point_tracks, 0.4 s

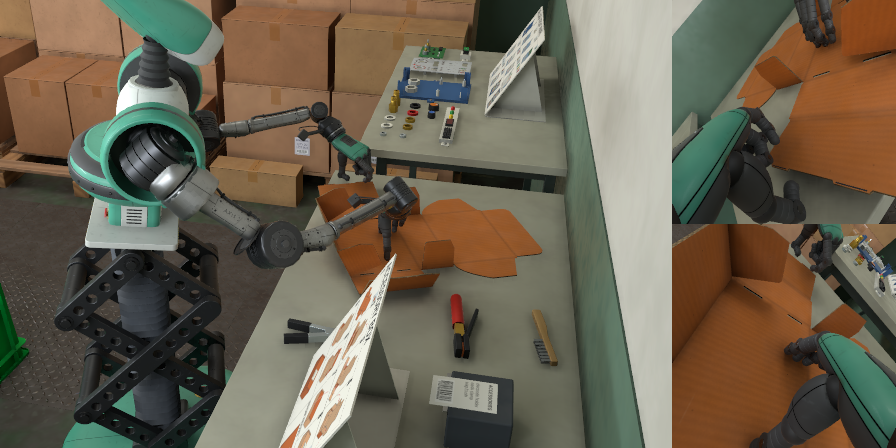R 123 45 1912, -1 85 53, -4 -53 85, 96, tips 18 -15 121, 21 106 124, 4 105 125, -12 107 122, -28 103 103. L 59 -116 2171, 18 89 43, -77 -14 62, 30, tips 18 -16 107, 16 -78 107, 6 -43 74, -10 -40 66, -21 -39 60. Base. Camera 993, 2 -87 -49
0: (387.0, 198.9, 1.849)
1: (387.2, 254.3, 1.863)
2: (382.7, 228.5, 1.962)
3: (0.018, -0.015, 0.121)
4: (0.021, 0.106, 0.124)
5: (0.004, 0.105, 0.125)
6: (-0.012, 0.107, 0.122)
7: (-0.028, 0.103, 0.103)
10: (349.0, 141.6, 2.120)
11: (349.3, 180.7, 2.186)
12: (363.3, 182.6, 2.155)
13: (0.018, -0.016, 0.107)
14: (0.016, -0.078, 0.107)
15: (0.006, -0.043, 0.074)
16: (-0.010, -0.040, 0.066)
17: (-0.021, -0.039, 0.060)
base: (0.000, 0.000, 0.000)

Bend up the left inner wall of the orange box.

0: (386.7, 208.8, 1.859)
1: (385.7, 263.3, 1.873)
2: (381.4, 239.3, 1.968)
3: (0.016, -0.006, 0.123)
5: (0.006, 0.085, 0.128)
6: (-0.012, 0.106, 0.122)
7: (-0.028, 0.104, 0.102)
10: (350.3, 151.0, 2.122)
11: (351.0, 189.8, 2.188)
12: (365.1, 191.7, 2.158)
13: (0.016, -0.016, 0.106)
14: (0.016, -0.079, 0.107)
17: (-0.021, -0.040, 0.059)
